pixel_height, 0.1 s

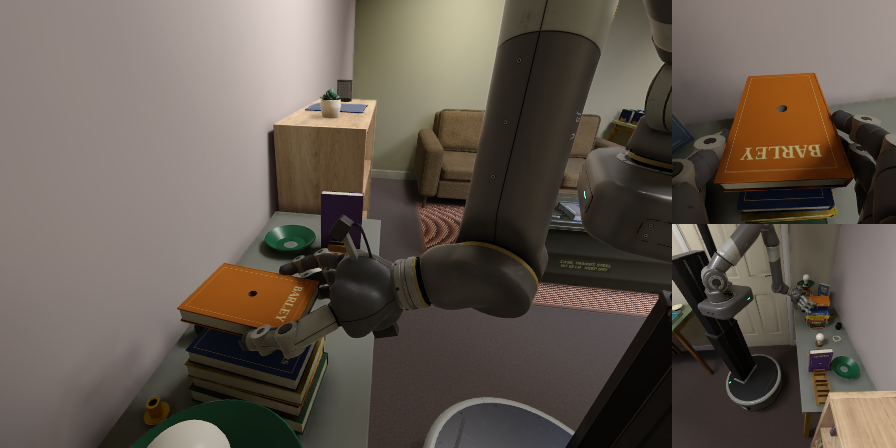R -70 315 345, -86 44 25, 32 8 95, 104, tips 0 -65 176, 30 59 178, 0 62 178, -30 94 177. Base. Camera 510, 1 46 89, 100 -2 0

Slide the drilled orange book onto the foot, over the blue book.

R282317176501500499485t500534498i500473498m500470498r500500500 B500500500
